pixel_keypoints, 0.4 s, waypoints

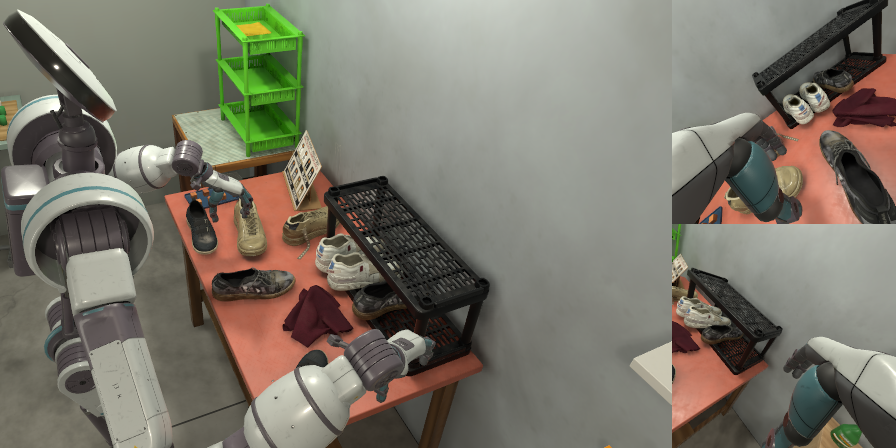R 140 325 1259, 5 70 71, 68 -55 50, 108, tips 21 -6 153, 30 122 155, 6 122 154. L -348 -30 1905, -7 79 61, -92 18 -35, 75, tips 21 -11 154, 30 -105 155, 6 -106 154. Base. Camera 1399, 7 -79 -61

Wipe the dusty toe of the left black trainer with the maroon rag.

R565676499543754499582691501t500499500i500499500m500500500 L429479481416528483442521479t500499500i500501500m500502500 B500500500
